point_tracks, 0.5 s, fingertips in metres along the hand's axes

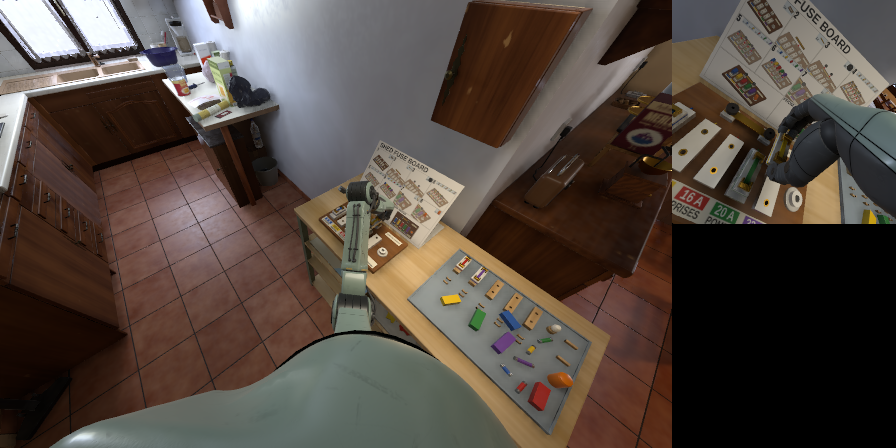R 157 -14 910, 0 65 76, 78 -48 41, 56, tips 20 19 149, 31 94 150, 9 94 149, -14 52 67. Base. Camera 1614, 0 -65 -76
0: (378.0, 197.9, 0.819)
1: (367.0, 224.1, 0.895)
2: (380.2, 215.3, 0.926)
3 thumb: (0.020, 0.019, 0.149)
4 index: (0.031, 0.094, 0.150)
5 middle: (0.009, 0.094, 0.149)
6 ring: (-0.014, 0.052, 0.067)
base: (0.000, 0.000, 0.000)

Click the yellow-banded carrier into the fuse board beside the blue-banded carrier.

0: (350.5, 187.2, 0.868)
1: (343.5, 212.0, 0.947)
2: (354.3, 205.6, 0.972)
3 thumb: (0.023, 0.052, 0.141)
4 index: (0.030, 0.076, 0.147)
5 middle: (0.008, 0.078, 0.146)
